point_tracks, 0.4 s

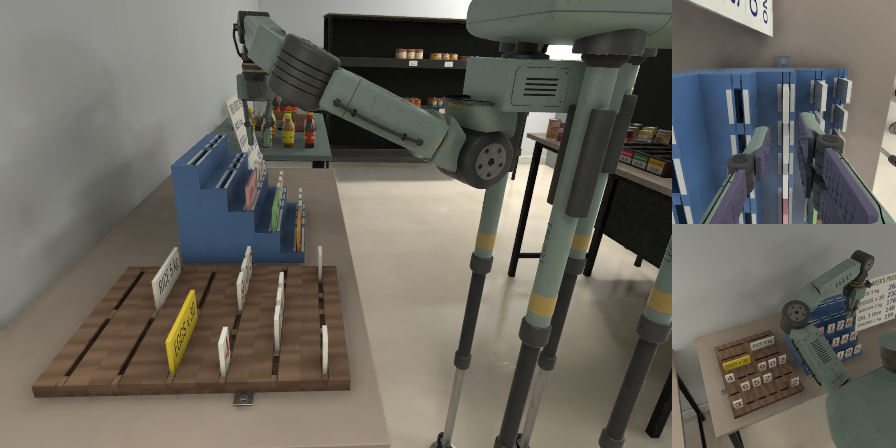R -191 -212 1042, -3 92 38, 100 0 7, 24. Base. Camera 400, 3 -92 -38
0: (255.4, 85.7, 0.996)
1: (248.4, 136.6, 1.040)
2: (266.5, 136.9, 1.043)
base: (0.000, 0.000, 0.000)

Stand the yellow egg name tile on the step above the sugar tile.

0: (244.9, 80.6, 0.898)
1: (237.7, 137.1, 0.942)
2: (257.7, 137.5, 0.945)
